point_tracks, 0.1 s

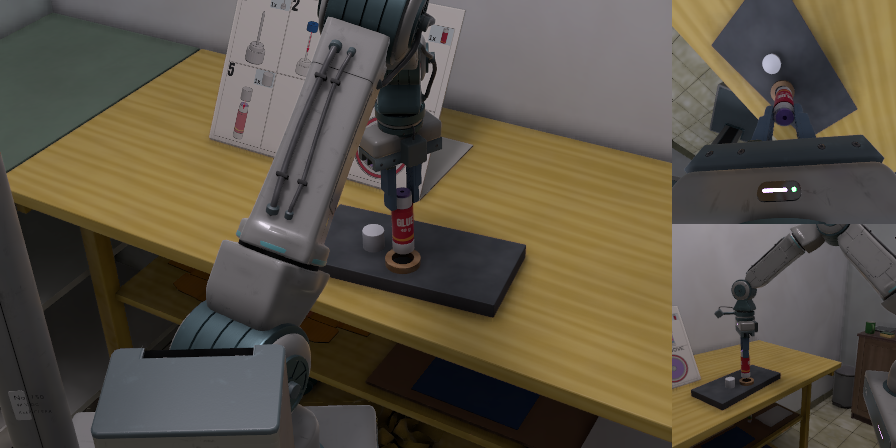R 96 -40 1544, 5 82 57, 87 -32 38, 27. Base. Camera 993, -5 -82 -57
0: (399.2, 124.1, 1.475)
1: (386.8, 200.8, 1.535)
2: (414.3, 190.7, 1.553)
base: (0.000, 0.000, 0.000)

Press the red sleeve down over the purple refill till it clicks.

0: (399.2, 129.1, 1.474)
1: (389.7, 204.6, 1.535)
2: (411.5, 196.6, 1.549)
